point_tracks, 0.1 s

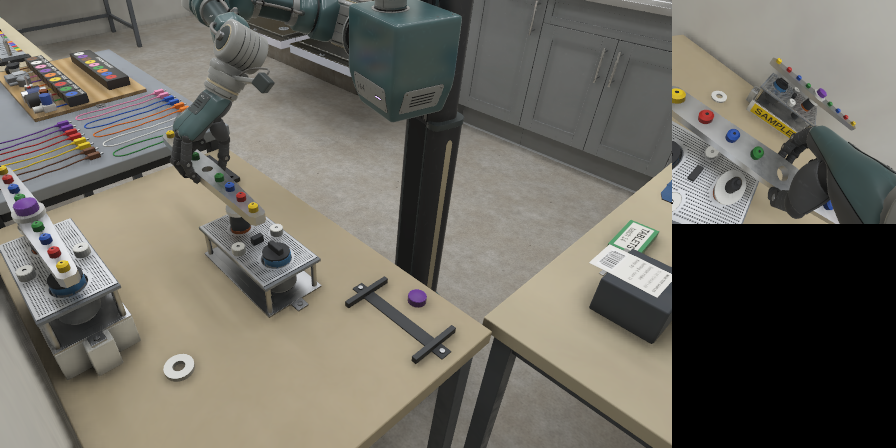R -234 -99 903, 1 79 61, -79 38 -48, 37, tips 15 21 124, 23 73 125, 6 73 125, -10 42 56, -22 42 51. Base. Camera 1458, -1 -80 -60
0: (194.6, 106.9, 0.830)
1: (220.6, 163.7, 0.917)
2: (191.9, 173.9, 0.890)
3: (0.015, 0.021, 0.124)
4: (0.023, 0.073, 0.125)
5: (0.006, 0.073, 0.125)
6: (-0.010, 0.042, 0.056)
7: (-0.022, 0.042, 0.051)
base: (0.000, 0.000, 0.000)

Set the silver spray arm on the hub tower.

0: (216.9, 114.8, 0.822)
1: (237.1, 172.5, 0.906)
2: (216.7, 180.6, 0.884)
3: (0.016, 0.038, 0.120)
4: (0.023, 0.064, 0.123)
5: (0.006, 0.063, 0.122)
6: (-0.011, 0.042, 0.057)
